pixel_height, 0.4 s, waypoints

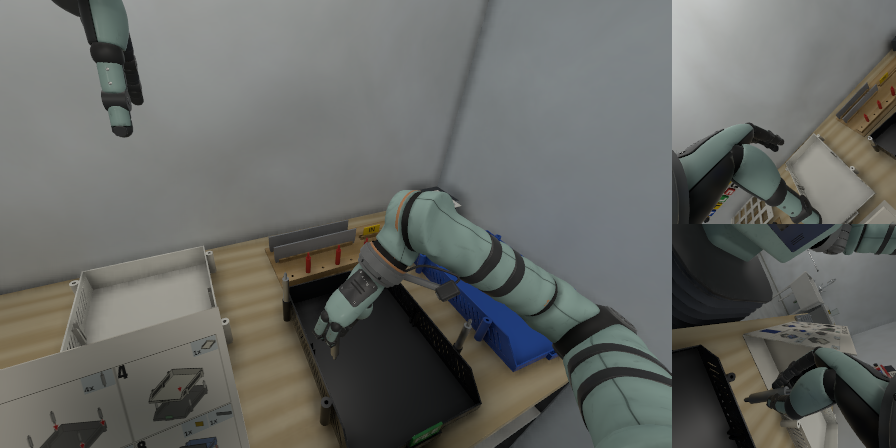R 24 374 272, -15 97 17, -78 -1 -63, 5, tips 14 29 105, 18 49 106, 4 46 106. L -172 71 266, 0 100 -1, 44 -1 -90, 81, tips 13 10 103, 18 -89 104, 3 -90 105. Base. Head -26 26. Camera 550, 4 56 83, 100 -6 0

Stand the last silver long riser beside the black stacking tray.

R332370143500473500495t499508498i500497499m500495498 L124106479500500500500 B500500500
